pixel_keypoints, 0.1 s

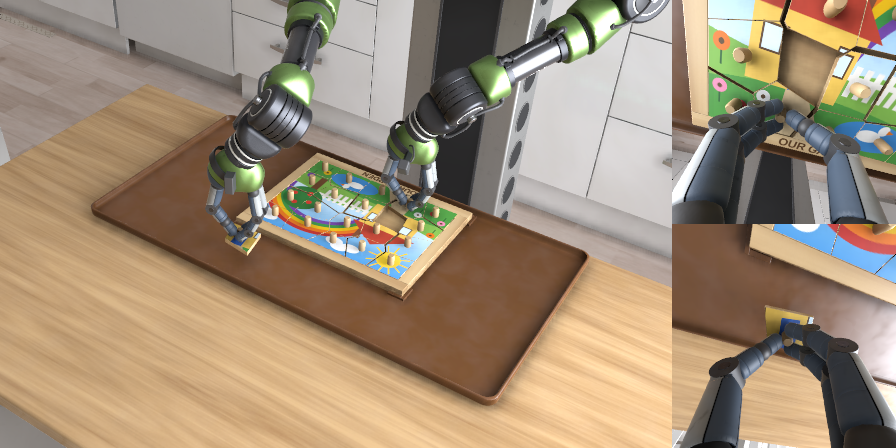R -163 7 1446, -4 79 61, 99 13 -10, 1, tips 0 -10 146, 12 9 147, -12 6 147. L 132 -46 1583, -1 80 60, -93 -23 28, 1, tips 0 10 145, 12 -9 146, -12 -7 146. Base. Camera 963, 4 -79 -61

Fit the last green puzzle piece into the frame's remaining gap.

R400411497398500497407502498t500503499i500497499m500498499 L575377500567460500575463501t500497499i500502499m500502499 B500500500
